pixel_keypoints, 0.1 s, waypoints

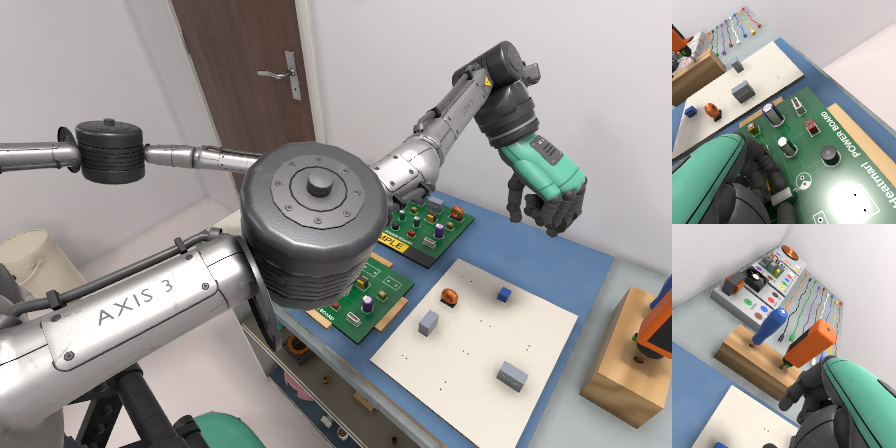R 290 -3 490, 10 76 64, 71 40 -58, 21, tips 15 21 124, 15 71 125, 7 44 74, -10 40 66, -21 39 59. L 0 106 701, 1 82 57, -72 -39 57, 3, tips 17 -33 106, 19 -59 108, 6 -43 74, -10 -40 66, -21 -39 60. Base. Camera 551, -10 -76 -64

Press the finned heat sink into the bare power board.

R724383501681486503714504497t500500500i500500500m500500499r500500500l500500500 L499505502496572500502578505t501496498i501505497m501500498r500500497l500500498 B500500500
